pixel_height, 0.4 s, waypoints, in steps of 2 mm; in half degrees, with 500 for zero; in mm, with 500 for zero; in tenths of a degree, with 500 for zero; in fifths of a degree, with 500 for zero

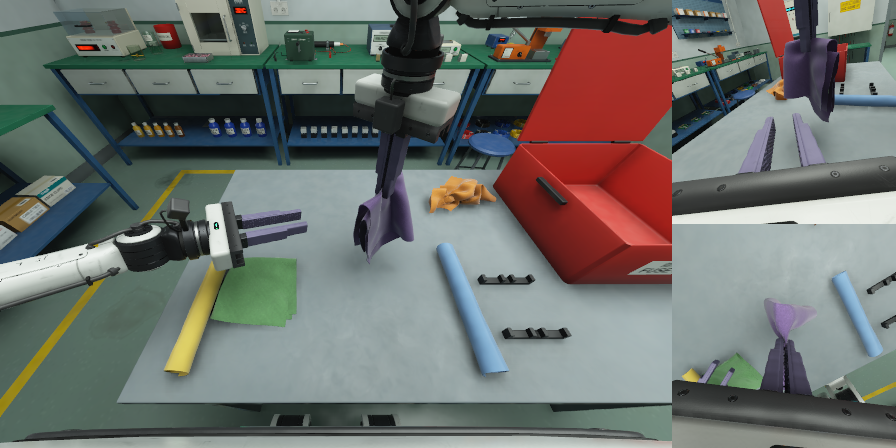R 89 260 320, 0 100 0, 76 0 -65, 4. L -80 349 321, 89 20 41, 42 1 -91, 28. Base. Head 0 48. Camera 1299, 0 74 67, 100 0 0

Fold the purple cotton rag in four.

R380169529501526500502 L313220477502493493500 B500500500
